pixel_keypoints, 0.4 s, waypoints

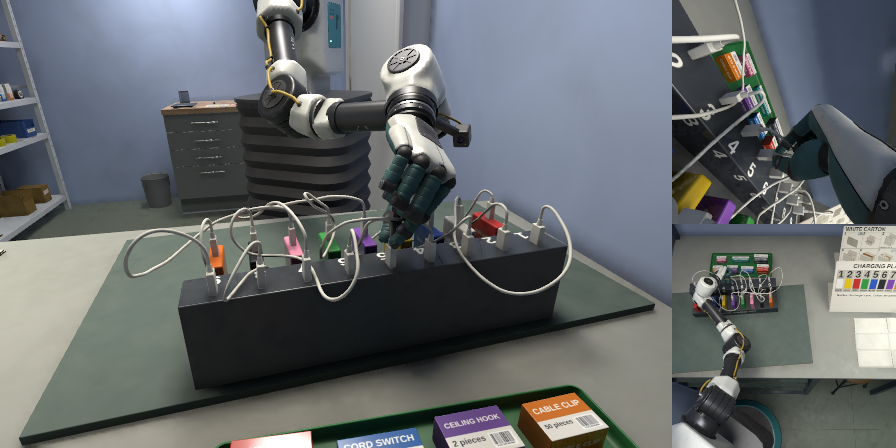R 66 12 446, -46 89 4, 38 24 -89, 0, tips 15 37 125, 16 54 126, 7 43 75, -10 40 66, -21 39 60. Base. Camera 347, -2 -92 -39

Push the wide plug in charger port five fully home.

R604378508t502514495i503483494m500500495r500500496l501501496 B500500500
